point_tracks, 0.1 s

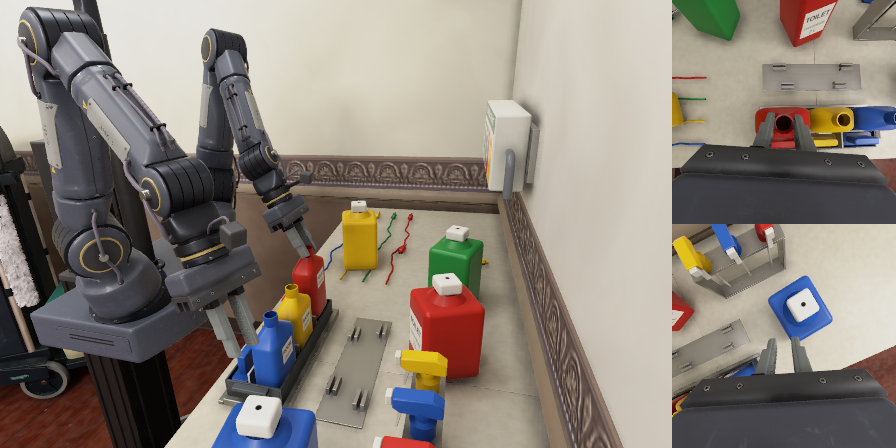R -128 160 558, 34 93 11, -60 31 -74, 20. L -66 58 944, 47 87 13, -38 34 -86, 26. Base. Camera 593, -4 -93 -35
0: (207.3, 259.4, 0.544)
1: (251.8, 333.8, 0.573)
2: (228.8, 349.3, 0.543)
10: (280.3, 202.2, 0.927)
11: (301.6, 252.3, 0.924)
12: (310.4, 244.4, 0.963)
base: (0.000, 0.000, 0.000)

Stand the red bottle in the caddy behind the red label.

0: (207.5, 259.5, 0.544)
1: (251.8, 333.8, 0.573)
2: (228.8, 349.4, 0.543)
10: (280.9, 204.7, 0.929)
11: (302.9, 253.9, 0.928)
12: (310.2, 247.3, 0.961)
